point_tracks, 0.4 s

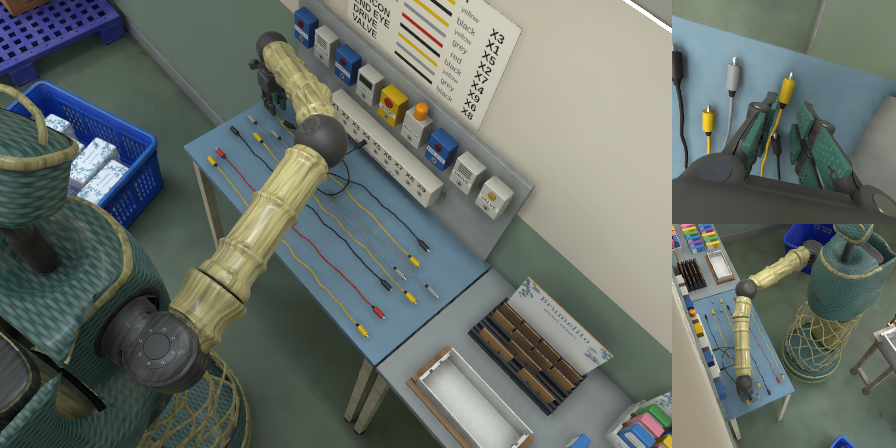R -187 -367 1769, -6 48 87, 78 -52 34, 24. Base. Camera 2272, 6 -49 -87
0: (272.6, 75.4, 1.664)
1: (267.9, 106.4, 1.762)
2: (279.8, 99.8, 1.777)
base: (0.000, 0.000, 0.000)

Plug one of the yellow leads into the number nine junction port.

0: (272.3, 83.2, 1.691)
1: (267.8, 113.4, 1.788)
2: (279.4, 106.8, 1.803)
